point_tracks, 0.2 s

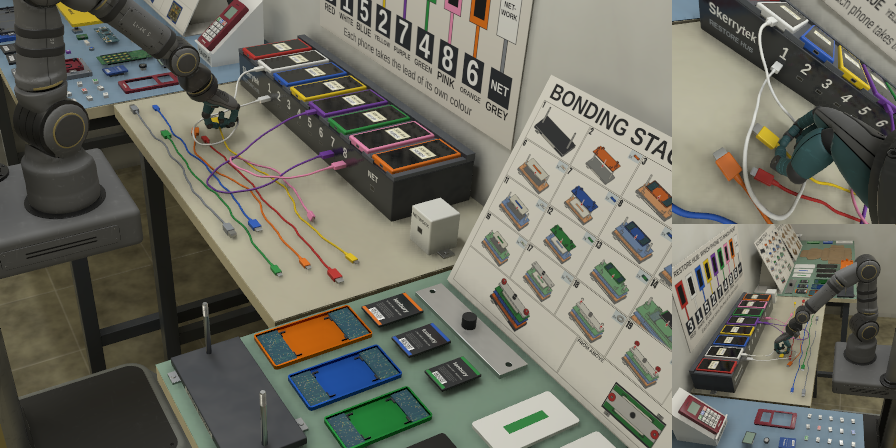R -248 -201 1768, -21 73 65, 92 -8 39, 0, tips 15 32 91, 16 44 92, 5 37 53. Base. Camera 802, 2 -84 -54
0: (225.6, 80.9, 1.691)
1: (213.8, 128.7, 1.765)
2: (223.0, 128.4, 1.772)
3: (0.015, 0.032, 0.091)
4: (0.016, 0.044, 0.092)
5: (0.005, 0.037, 0.053)
base: (0.000, 0.000, 0.000)

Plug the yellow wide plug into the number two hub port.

0: (227.6, 76.4, 1.686)
1: (218.8, 123.0, 1.766)
2: (228.5, 123.6, 1.770)
3: (0.016, 0.043, 0.084)
4: (0.018, 0.034, 0.086)
5: (0.005, 0.038, 0.052)
